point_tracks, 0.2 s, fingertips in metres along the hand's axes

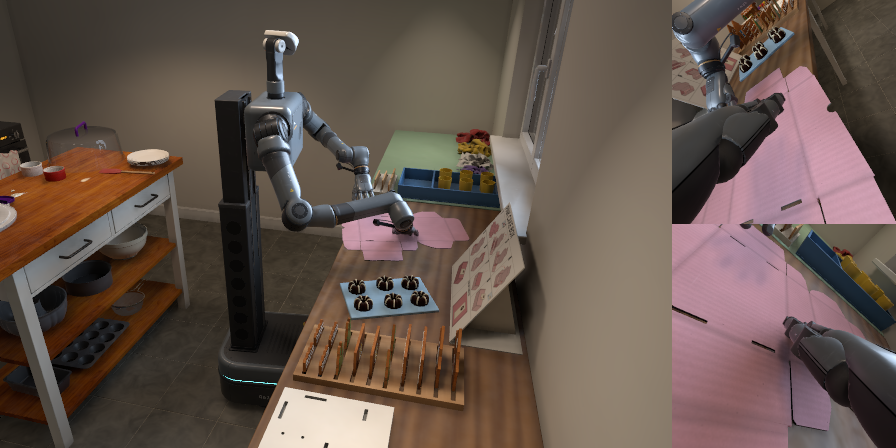R 243 96 1877, 2 89 46, 33 -44 83, 27, tips 58 103 74, 33 143 96, 6 151 103, -22 145 97. L 102 -67 2074, 1 92 39, -19 -38 90, 28, tips 58 -103 74, 33 -143 97, 6 -153 102, -22 -144 97. Base. Camera 891, 2 -90 -44
0: (401.6, 220.0, 1.822)
1: (398.7, 251.8, 1.857)
2: (401.6, 245.7, 1.897)
3 thumb: (0.058, 0.103, 0.074)
4 index: (0.033, 0.143, 0.096)
5 middle: (0.006, 0.151, 0.103)
6 ring: (-0.022, 0.145, 0.097)
10: (360.1, 178.9, 2.027)
11: (358.3, 204.6, 2.096)
12: (361.1, 208.7, 2.052)
13 thumb: (0.058, -0.103, 0.074)
14 index: (0.033, -0.143, 0.097)
15 middle: (0.006, -0.153, 0.102)
16 ring: (-0.022, -0.144, 0.097)
base: (0.000, 0.000, 0.000)

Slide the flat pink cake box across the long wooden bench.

0: (401.7, 220.8, 1.824)
1: (398.6, 252.5, 1.858)
2: (401.3, 247.0, 1.896)
4 index: (0.033, 0.142, 0.097)
5 middle: (0.006, 0.146, 0.109)
10: (357.9, 178.1, 2.021)
11: (356.1, 204.2, 2.088)
12: (360.4, 208.0, 2.046)
15 middle: (0.006, -0.153, 0.101)
